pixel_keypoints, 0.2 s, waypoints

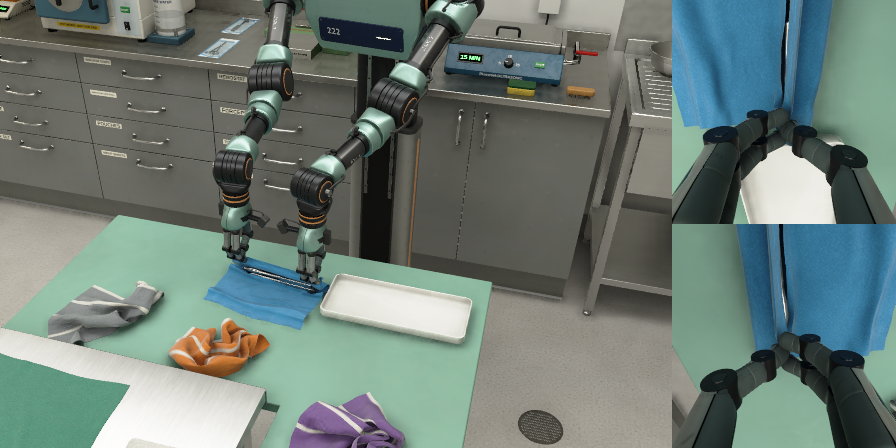R -225 72 1674, -1 84 55, -42 50 -76, 0, tips 0 -4 146, 12 4 147, -12 4 147. L -52 118 1608, -1 84 55, 42 -50 76, 0, tips 0 5 146, 12 -4 147, -12 -5 147. Base. Camera 1884, 1 -84 -55

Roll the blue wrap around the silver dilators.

R402478501408539501403545501t500527483i500479489m500479489 L477509501479571501475578501t500472482i500522488m500521488 B498500500
